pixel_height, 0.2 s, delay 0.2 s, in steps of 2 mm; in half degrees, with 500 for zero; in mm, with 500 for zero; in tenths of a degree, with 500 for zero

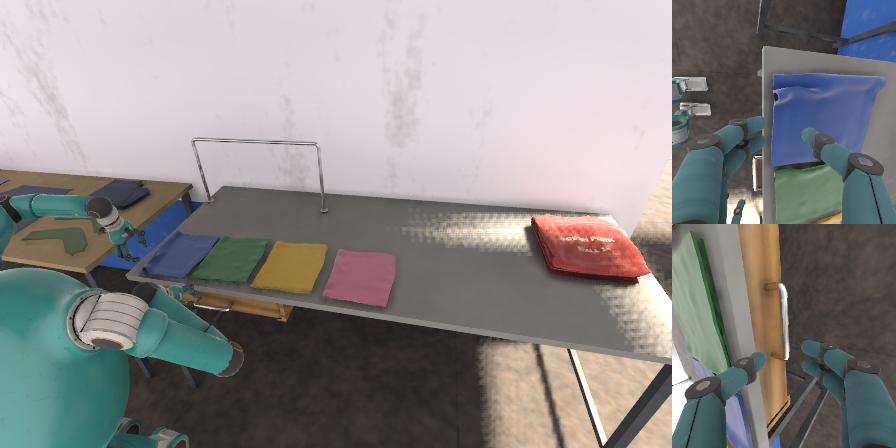R -556 885 873, 14 79 60, -19 61 -77, 38, tips 0 -28 145, 12 27 147, -12 28 147. L -773 760 1023, 6 97 25, 24 -26 94, 39, tips 0 29 145, 12 -28 147, -12 -27 147. Base. Camera 1683, -3 55 83, 100 6 0

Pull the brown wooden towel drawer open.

R194310381527501492501t500500500i500500500m500500500 L138251461500500500501t500500500i500499500m500500500 B500500500
